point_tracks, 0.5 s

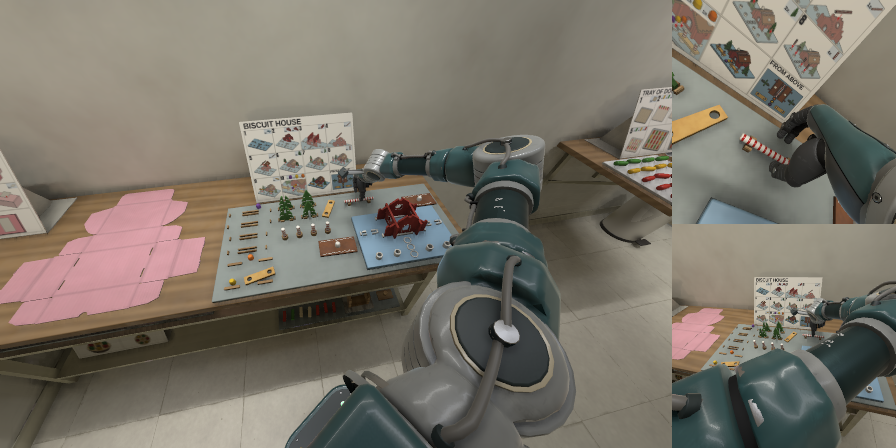R 91 -117 862, 0 66 75, -17 -74 65, 36, tips 15 22 124, 23 72 126, 6 72 126, -10 40 66, -21 39 60. Base. Head -43 49. Camera 631, 0 -66 -75
0: (361.3, 166.2, 0.772)
1: (360.4, 197.4, 0.844)
2: (356.8, 187.9, 0.880)
3: (0.015, 0.022, 0.124)
4: (0.023, 0.072, 0.126)
5: (0.006, 0.072, 0.126)
6: (-0.010, 0.040, 0.066)
7: (-0.021, 0.039, 0.060)
base: (0.000, 0.000, 0.000)
head: (-0.750, 0.849)

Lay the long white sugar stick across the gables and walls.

0: (361.0, 171.3, 0.787)
1: (359.6, 200.4, 0.864)
2: (357.0, 193.2, 0.892)
3: (0.015, 0.028, 0.124)
4: (0.023, 0.065, 0.126)
5: (0.006, 0.063, 0.125)
7: (-0.021, 0.039, 0.059)
head: (-0.748, 0.849)
